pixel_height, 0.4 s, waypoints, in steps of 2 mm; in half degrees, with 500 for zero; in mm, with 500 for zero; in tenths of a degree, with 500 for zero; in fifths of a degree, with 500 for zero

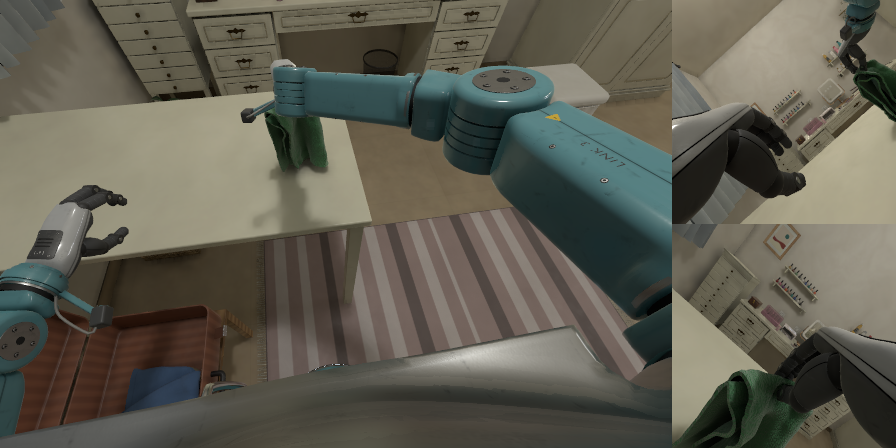R -113 392 574, -9 91 42, -18 -42 89, 3, tips 5 40 122, 20 54 124, 5 61 127. L -376 405 267, 0 71 70, 1 70 -71, 37, tips 15 -21 124, 21 -73 126, 4 -73 125. Base. Head -10 58. Camera 1391, 0 85 53, 100 0 0

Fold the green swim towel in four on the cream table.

R287098509502500500497t515533482i500479489m499483491 L117216493500501500501t500499500i500501500m500501500 B500500500 E500500
